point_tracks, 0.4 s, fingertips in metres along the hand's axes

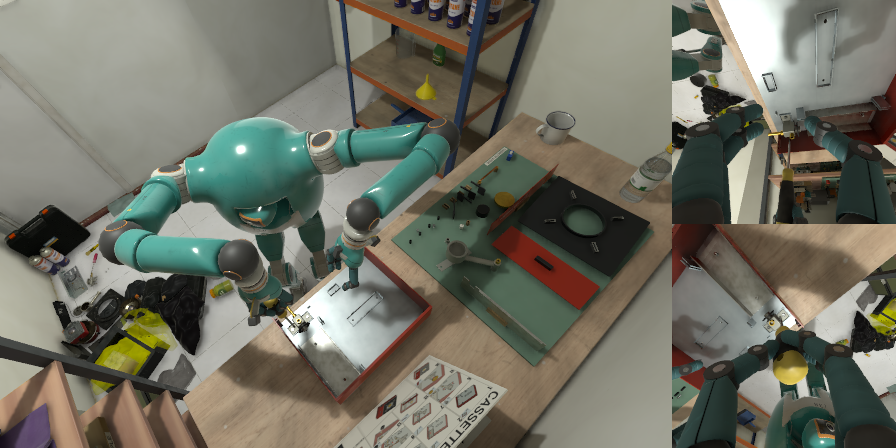R -146 197 817, 13 57 81, -99 11 8, 11, tips 0 -13 144, 12 5 145, -12 25 147. L 12 136 908, -20 66 72, 43 72 -55, 46, tips 0 32 145, 12 -31 147, -12 -31 146. Base. Camera 972, -13 -54 -83
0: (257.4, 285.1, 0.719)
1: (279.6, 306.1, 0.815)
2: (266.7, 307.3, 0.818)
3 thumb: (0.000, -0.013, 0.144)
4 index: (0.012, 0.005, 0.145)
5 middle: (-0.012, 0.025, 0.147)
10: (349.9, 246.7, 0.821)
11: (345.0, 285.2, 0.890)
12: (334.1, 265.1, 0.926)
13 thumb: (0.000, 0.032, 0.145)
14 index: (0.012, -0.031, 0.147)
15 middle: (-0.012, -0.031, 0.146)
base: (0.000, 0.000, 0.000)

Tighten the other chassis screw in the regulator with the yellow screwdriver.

0: (258.2, 286.9, 0.722)
1: (277.7, 307.3, 0.819)
2: (269.4, 308.0, 0.821)
3 thumb: (0.000, 0.008, 0.133)
4 index: (0.012, 0.004, 0.144)
5 middle: (-0.012, -0.017, 0.125)
10: (349.8, 246.6, 0.821)
11: (345.0, 285.1, 0.890)
12: (334.1, 265.1, 0.926)
15 middle: (-0.012, -0.030, 0.146)
